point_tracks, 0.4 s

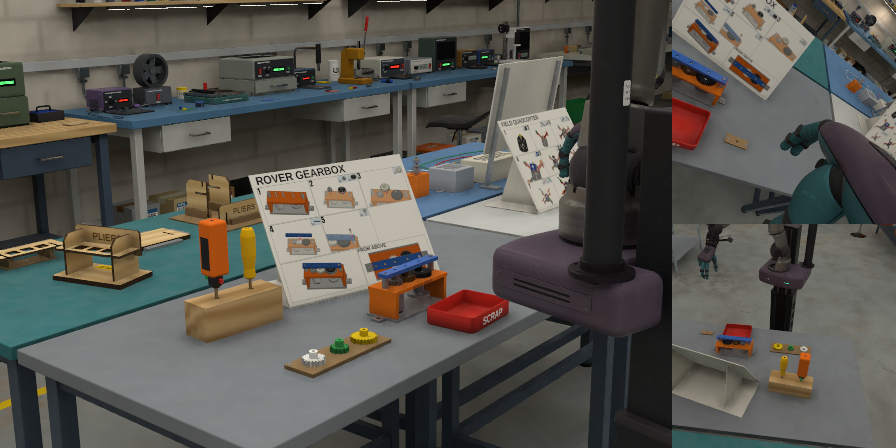R 491 -98 1848, 2 97 24, -57 -18 80, 86, tips 15 -4 124, 23 95 126, 6 98 125, -10 40 66, -21 39 60. Base. Camera 1523, -2 -97 -24
0: (586.5, 112.4, 1.820)
1: (605.2, 177.1, 1.806)
2: (563.3, 169.5, 1.891)
3: (0.015, -0.004, 0.124)
4: (0.023, 0.095, 0.126)
5: (0.006, 0.098, 0.125)
6: (-0.010, 0.040, 0.066)
7: (-0.021, 0.039, 0.060)
base: (0.000, 0.000, 0.000)

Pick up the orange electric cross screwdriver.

0: (537.6, 112.8, 1.808)
1: (552.4, 177.0, 1.803)
2: (519.5, 171.0, 1.870)
3: (0.015, 0.008, 0.125)
4: (0.024, 0.091, 0.126)
5: (0.006, 0.091, 0.125)
6: (-0.010, 0.040, 0.065)
7: (-0.021, 0.039, 0.059)
